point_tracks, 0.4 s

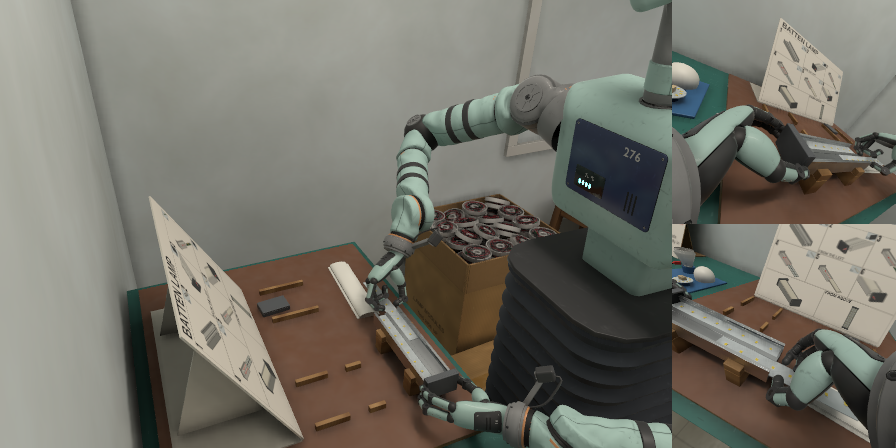R 106 170 1041, 20 98 4, -93 20 -32, 10, tips 14 23 90, 15 54 92, 5 37 56. L 175 266 861, -37 -23 90, 93 -17 33, 54, tips 14 -7 104, 17 -73 105, 4 -73 105. Base. Camera 1532, 0 -87 -49
0: (376.6, 249.8, 1.035)
1: (395.2, 307.1, 1.045)
2: (381.5, 311.0, 1.036)
3: (0.014, 0.023, 0.090)
4: (0.015, 0.054, 0.092)
5: (0.005, 0.037, 0.056)
10: (487.9, 428.0, 0.753)
11: (461.0, 379.7, 0.873)
12: (422.2, 391.9, 0.849)
13: (0.014, -0.007, 0.104)
14: (0.017, -0.073, 0.105)
15: (0.004, -0.073, 0.105)
base: (0.000, 0.000, 0.000)

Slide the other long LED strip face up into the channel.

0: (376.5, 249.8, 1.035)
1: (395.4, 307.0, 1.046)
2: (381.1, 311.1, 1.036)
3: (0.014, 0.021, 0.090)
4: (0.015, 0.055, 0.092)
10: (487.9, 428.0, 0.753)
11: (457.1, 380.9, 0.871)
12: (426.4, 390.5, 0.852)
13: (0.014, -0.038, 0.098)
14: (0.016, -0.053, 0.103)
15: (0.004, -0.061, 0.103)
